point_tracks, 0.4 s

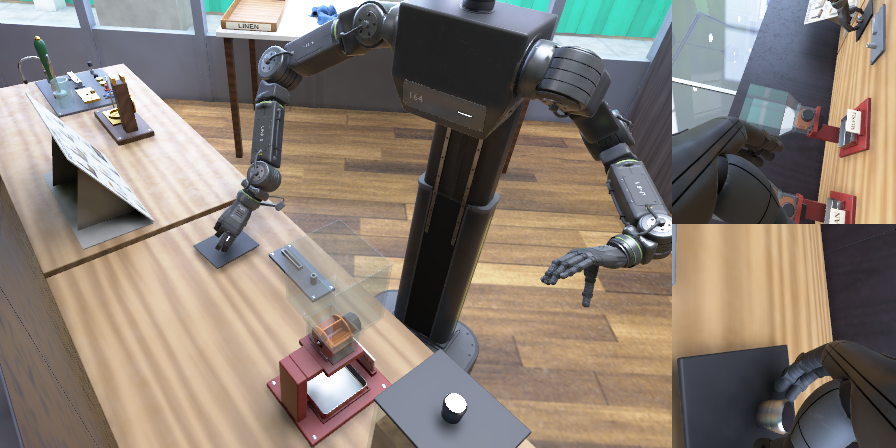R -290 44 1247, -52 55 65, -27 62 -74, 42, tips 13 12 104, 20 66 105, 5 67 105, -8 34 56, -18 33 50. L 443 128 904, -50 87 1, 85 49 18, 81, tips 13 10 103, 18 -89 104, 3 -90 105, -11 -90 102, -24 -88 86. Camera 880, 5 -76 -64
0: (243.3, 214.0, 1.169)
1: (230.4, 232.3, 1.270)
2: (220.2, 247.3, 1.224)
3: (0.013, 0.012, 0.104)
4: (0.020, 0.066, 0.105)
5: (0.005, 0.067, 0.105)
6: (-0.008, 0.034, 0.056)
7: (-0.018, 0.033, 0.050)
10: (597.2, 235.3, 0.902)
11: (585.6, 301.5, 0.913)
12: (545.5, 277.3, 0.894)
13: (0.013, 0.010, 0.103)
14: (0.018, -0.089, 0.104)
15: (0.003, -0.090, 0.105)
16: (-0.011, -0.090, 0.102)
17: (-0.024, -0.088, 0.086)

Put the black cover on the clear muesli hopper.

0: (243.3, 213.9, 1.169)
1: (229.4, 233.7, 1.265)
2: (221.3, 245.6, 1.229)
3: (0.013, 0.019, 0.104)
4: (0.020, 0.061, 0.105)
5: (0.005, 0.059, 0.105)
7: (-0.018, 0.033, 0.049)
10: (597.3, 235.3, 0.902)
11: (585.6, 301.5, 0.913)
12: (545.5, 277.4, 0.894)
